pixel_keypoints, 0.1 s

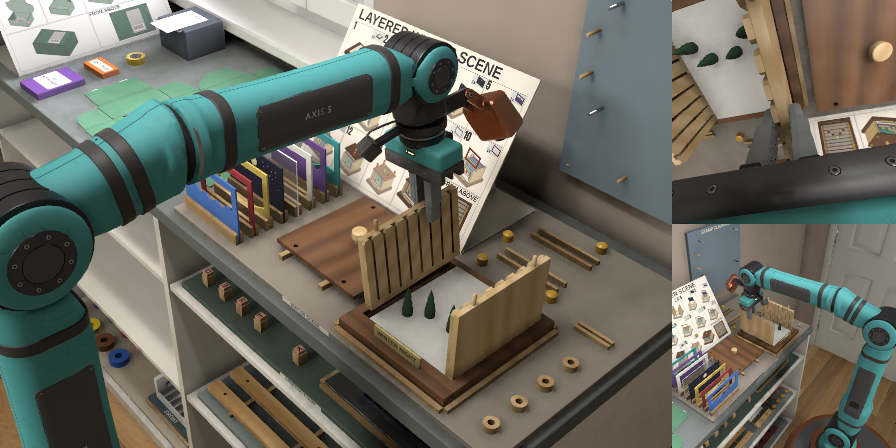R 132 -21 1255, 11 82 56, -64 -37 67, 14. Base. Camera 875, -1 -81 -58

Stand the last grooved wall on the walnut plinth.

R585373502594485505584477498 B500500500
